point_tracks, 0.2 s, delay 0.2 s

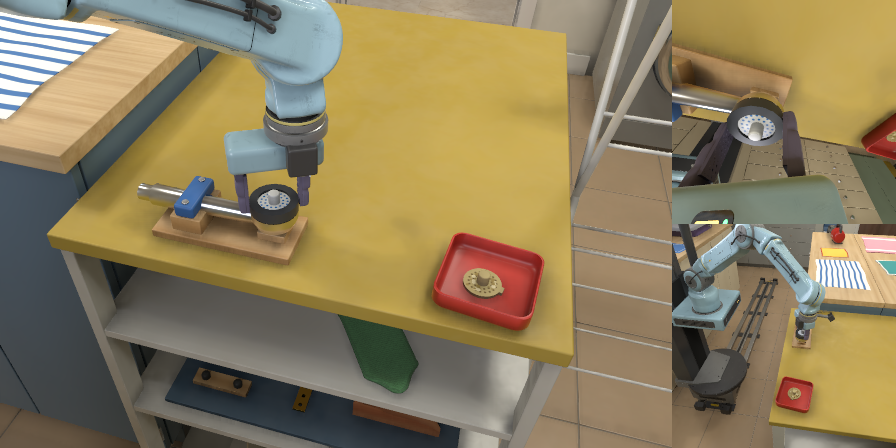R -45 -35 705, -2 74 67, 97 -13 18, 58. Base. Camera 515, 2 -74 -67
0: (294.4, 105.6, 0.624)
1: (264.4, 198.0, 0.698)
2: (328.9, 189.7, 0.712)
base: (0.000, 0.000, 0.000)

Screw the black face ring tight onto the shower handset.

0: (290.6, 116.9, 0.608)
1: (270.0, 196.5, 0.700)
2: (317.6, 216.9, 0.675)
